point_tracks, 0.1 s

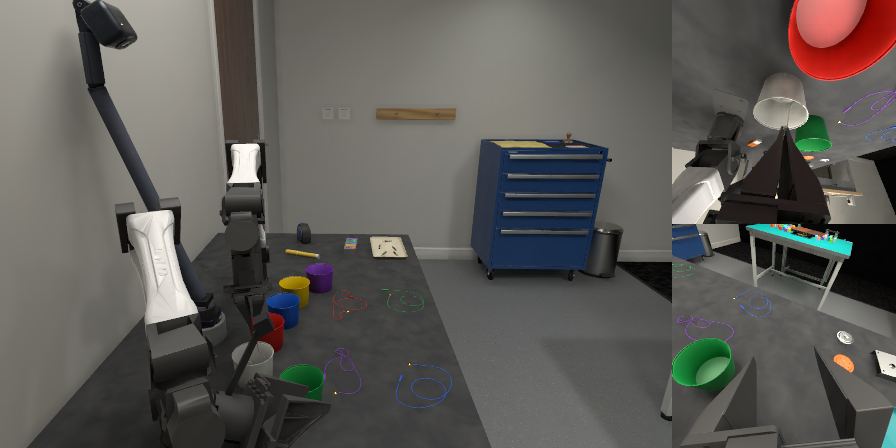R -36 256 641, 85 34 41, 45 -4 -89, 75. L -161 209 849, 11 98 -16, 98 -9 16, 3. Camera 557, 0 -95 -31
0: (234.3, 380.9, 0.592)
1: (298.7, 386.9, 0.684)
2: (324.4, 407.6, 0.599)
10: (247.8, 268.8, 0.868)
11: (258.7, 329.3, 0.851)
12: (247.0, 330.8, 0.847)

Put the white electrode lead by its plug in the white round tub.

0: (234.3, 380.9, 0.592)
1: (298.7, 386.8, 0.684)
2: (324.5, 407.6, 0.599)
10: (248.3, 274.0, 0.868)
11: (258.6, 334.5, 0.854)
12: (248.3, 335.8, 0.851)
